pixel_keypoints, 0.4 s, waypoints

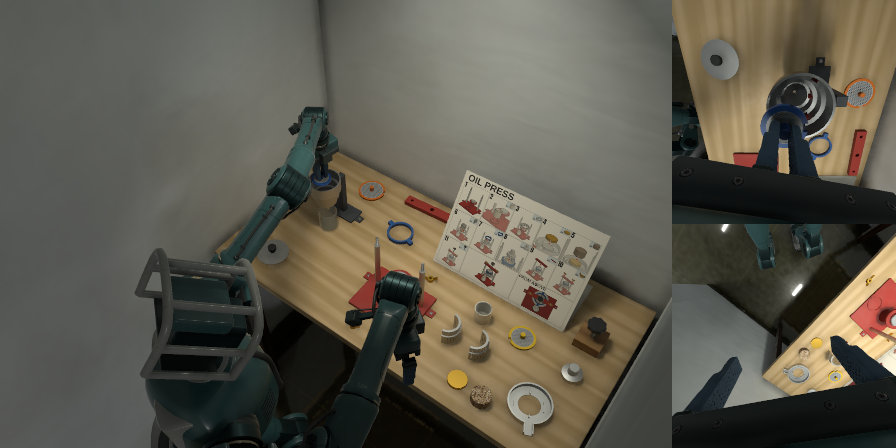R 123 254 1243, 6 66 75, -24 -72 65, 110. L -43 -143 1837, 7 66 75, 78 -50 37, 12. Base. Camera 2307, -6 -66 -75

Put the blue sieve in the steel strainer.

R562641500 L484373515490417513484421515 B500500500
